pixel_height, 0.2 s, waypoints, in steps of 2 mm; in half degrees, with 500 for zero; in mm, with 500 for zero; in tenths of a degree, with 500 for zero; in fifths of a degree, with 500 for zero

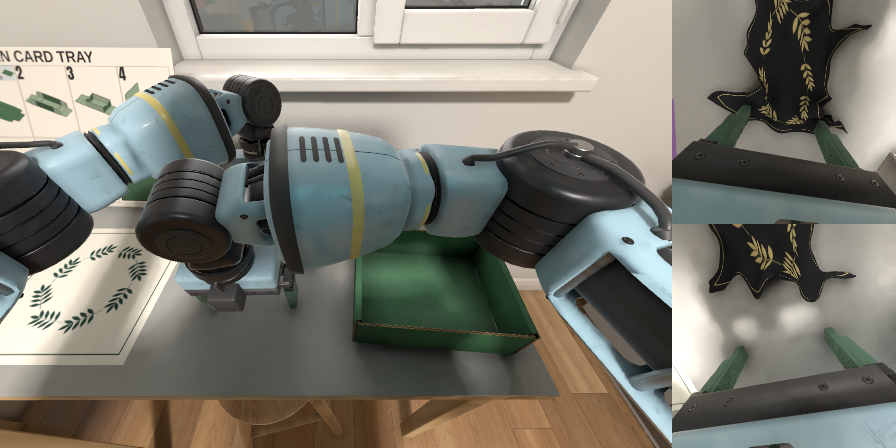R -126 360 190, 0 99 11, 100 0 2, 108. L -133 360 399, 0 99 -12, -100 0 -3, 89. Base. Head 0 46. Camera 1154, 0 71 70, 100 0 0

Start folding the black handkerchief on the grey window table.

R253298396501501500501 L272207396500500500503 B500500500 E500497
